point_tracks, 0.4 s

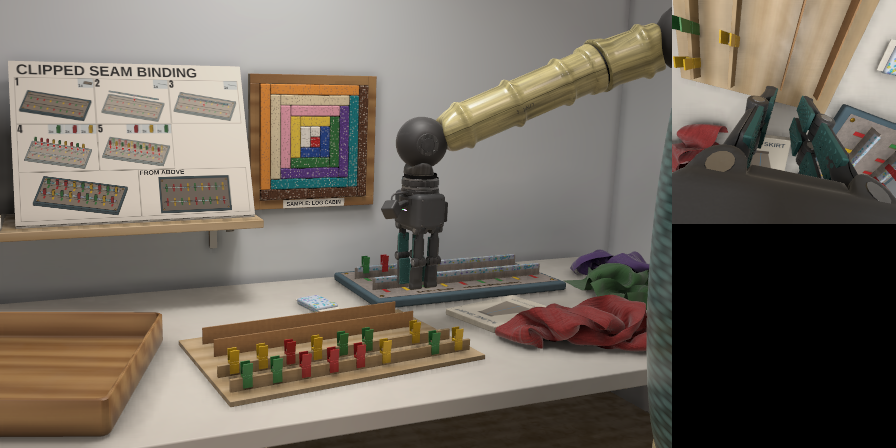R 141 89 1275, -1 98 19, -43 -18 88, 28. Base. Camera 1200, 2 -98 -19
0: (418.3, 206.4, 1.252)
1: (423.2, 277.6, 1.254)
2: (408.6, 270.9, 1.296)
base: (0.000, 0.000, 0.000)

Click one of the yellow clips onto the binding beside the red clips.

0: (421.7, 222.6, 1.168)
1: (427.1, 298.9, 1.170)
2: (411.0, 291.1, 1.212)
